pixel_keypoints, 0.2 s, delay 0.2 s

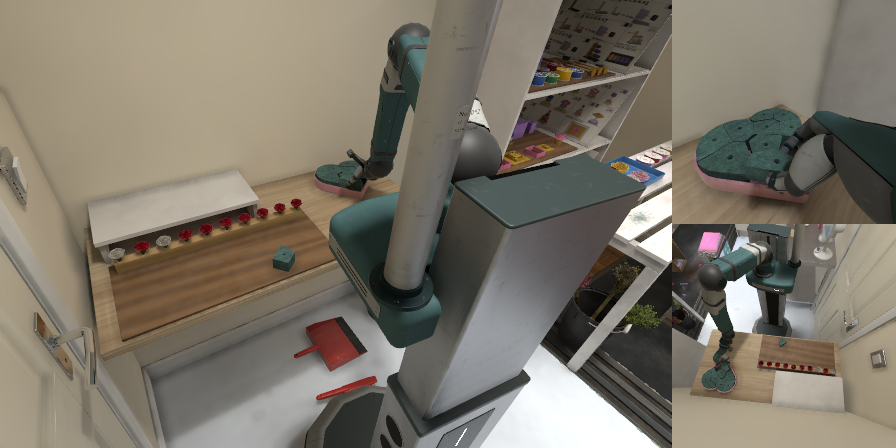R 61 -157 1303, -57 41 71, 52 -49 70, 17, tips 14 23 124, 15 67 125, 7 43 71. Base. Camera 734, 6 -79 -61

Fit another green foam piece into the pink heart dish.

R537412506513440509517436503t501502500i500497500m500500500
